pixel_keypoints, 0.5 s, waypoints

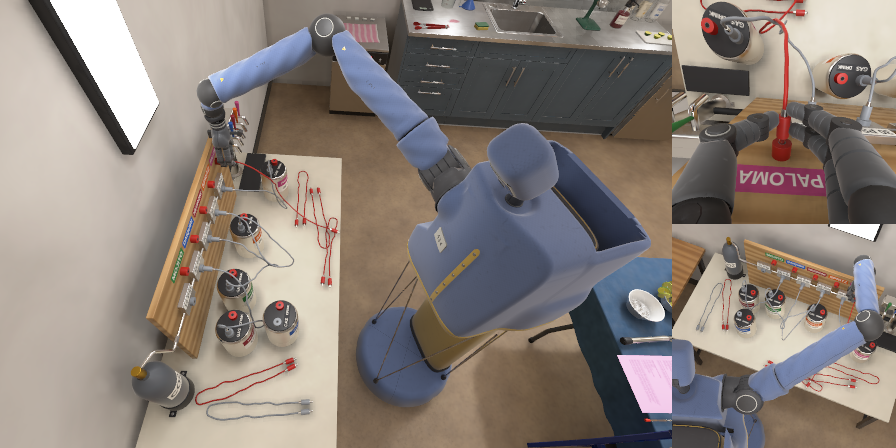R -450 -272 1452, -2 57 82, 0 82 -57, 9, tips 0 -17 176, 15 12 178, -15 17 178. Base. Camera 1460, 6 -57 -82

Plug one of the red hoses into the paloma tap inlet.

R384370499392400496392404501t500524488i500481491m500480491 B500500500
